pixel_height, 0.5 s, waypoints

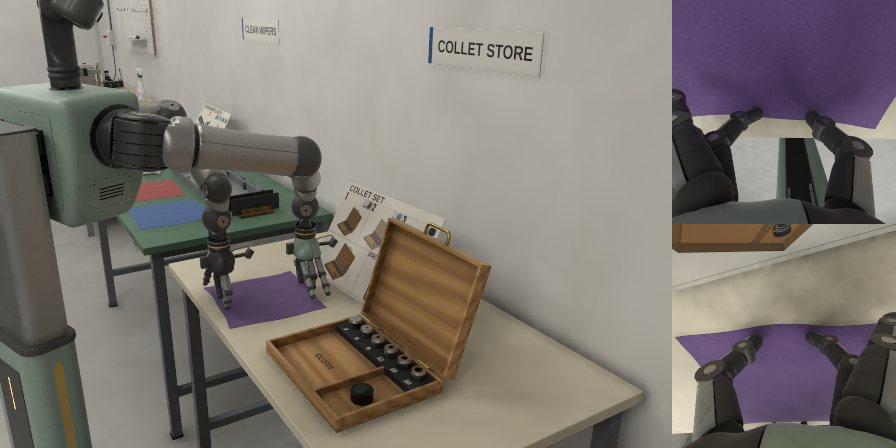R -91 767 1623, -1 100 0, 44 0 -90, 50, tips 0 -35 145, 23 101 130, 0 33 147, -23 101 130. L -314 765 1523, 0 100 0, 43 0 -90, 49, tips 0 35 145, 23 -102 129, 0 -32 146, -23 -101 131. Base. Camera 788, 0 34 94, 100 1 0

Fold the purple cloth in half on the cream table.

R305284014500500500501t500500500i500502498m500500499r500502498 L222301014500501500501t500500501i500500500m500499500r500498499 B500500500
